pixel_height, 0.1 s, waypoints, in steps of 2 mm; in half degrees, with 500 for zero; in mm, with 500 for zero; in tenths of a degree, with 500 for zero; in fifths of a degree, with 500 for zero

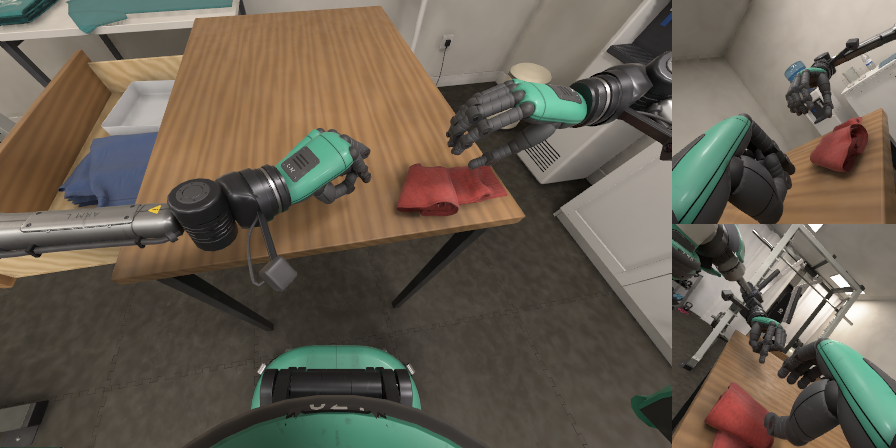R 202 253 273, -65 76 -6, -76 -65 -6, 44, tips 15 17 124, 21 76 125, 4 77 126, -12 77 122, -28 79 109. L 42 276 247, 58 70 41, -57 71 -41, 0, tips 21 -44 81, 17 -48 125, 6 -44 74, -10 -40 66, -22 -39 60. Base. Head 0 46. Camera 1185, 0 86 51, 100 0 0

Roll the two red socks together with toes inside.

R459151467502506467499t500500500i500501500m500500499r500500500l500500500 L363177454500499500500t500500500i500500500m500501500r500500500l500500500 B500500500 E500495
